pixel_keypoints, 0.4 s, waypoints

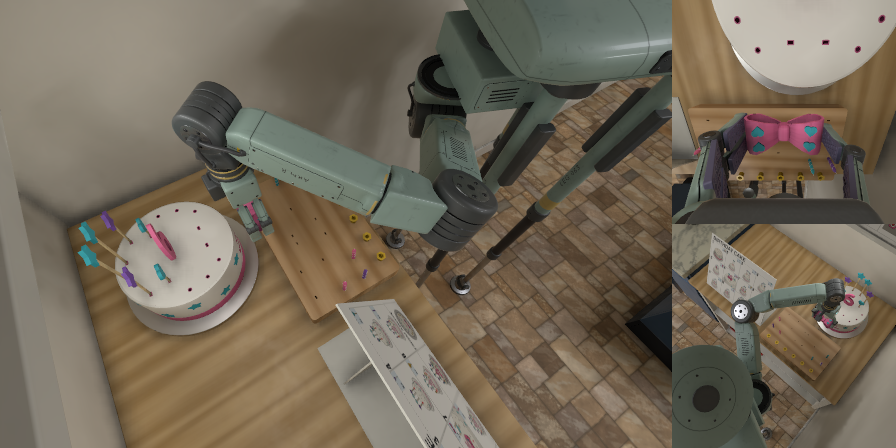R -165 -22 656, 0 47 88, -52 -76 40, 87. Base. Camera 1591, 1 -47 -88

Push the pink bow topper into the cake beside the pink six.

R327438444365524454347466450 B500500500
